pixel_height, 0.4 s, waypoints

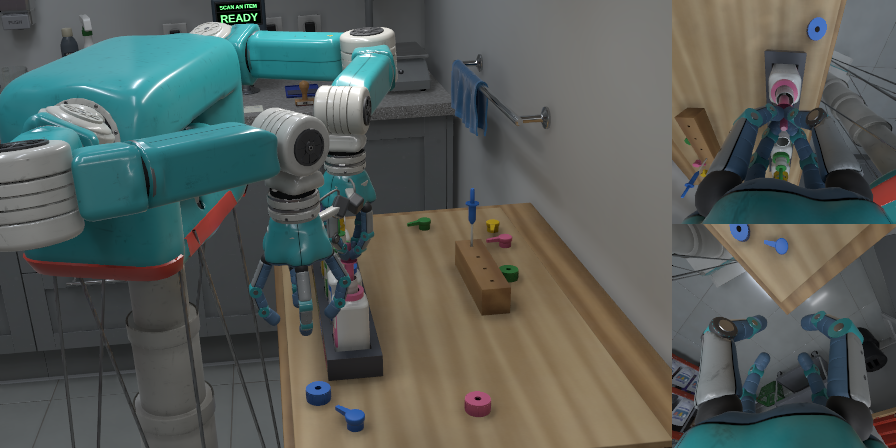R -64 489 913, 1 100 0, 15 0 -99, 53, tips 0 -33 123, 33 0 123, 0 33 123, -33 0 123. L -6 524 1165, 0 100 -1, -60 -1 -80, 2, tips 0 8 123, 8 0 123, 0 -8 124, -8 0 123. Base. Camera 730, -2 38 92, 100 5 0

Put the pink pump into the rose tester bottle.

R301311240500500500501t500500500i500500500m500500500r500500500 L347260189500500500498t500485491i480500486m500522485r520500487 B500500500
